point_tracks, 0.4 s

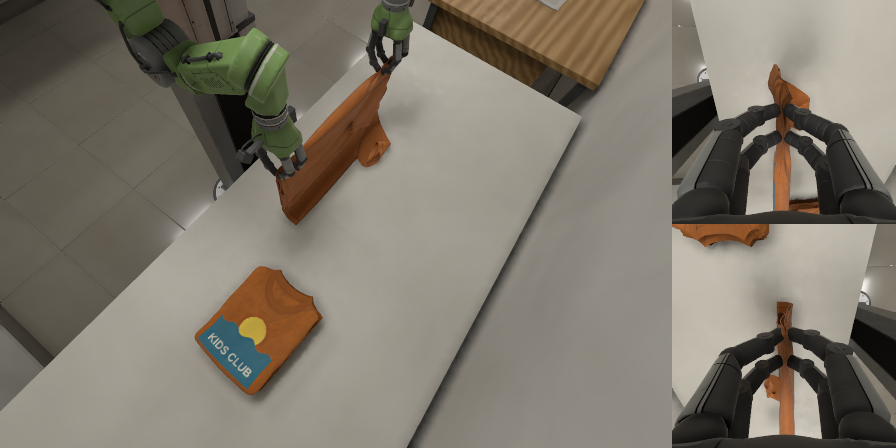R -111 -122 678, 0 42 91, -81 -54 25, 0, tips 18 -6 147, 18 11 147, -18 9 147, -18 -8 147. L 129 -416 814, 0 41 91, 80 54 -25, 1, tips 18 6 147, 18 -11 146, -18 -9 147, -18 8 147. Base. Camera 1622, 8 -36 -93
0: (274.0, 128.9, 0.569)
1: (287.3, 169.4, 0.676)
2: (280.2, 164.7, 0.681)
3: (0.018, -0.006, 0.147)
4: (0.018, 0.011, 0.147)
5: (-0.018, 0.009, 0.147)
6: (-0.018, -0.008, 0.147)
10: (391.9, 16.8, 0.705)
11: (387.8, 65.2, 0.811)
12: (381.1, 61.9, 0.817)
13: (0.018, 0.006, 0.147)
14: (0.018, -0.011, 0.146)
15: (-0.018, -0.009, 0.147)
16: (-0.018, 0.008, 0.147)
base: (0.000, 0.000, 0.000)

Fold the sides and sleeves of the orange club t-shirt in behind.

0: (280.3, 123.2, 0.537)
1: (297.4, 168.9, 0.640)
2: (290.1, 164.6, 0.646)
3: (0.018, 0.021, 0.129)
4: (0.018, -0.028, 0.121)
5: (-0.018, -0.030, 0.120)
6: (-0.018, 0.031, 0.119)
10: (403.3, 6.6, 0.673)
11: (401.0, 59.6, 0.776)
12: (394.1, 56.9, 0.782)
13: (0.018, -0.022, 0.129)
14: (0.018, 0.027, 0.122)
15: (-0.018, 0.029, 0.121)
16: (-0.018, -0.030, 0.120)
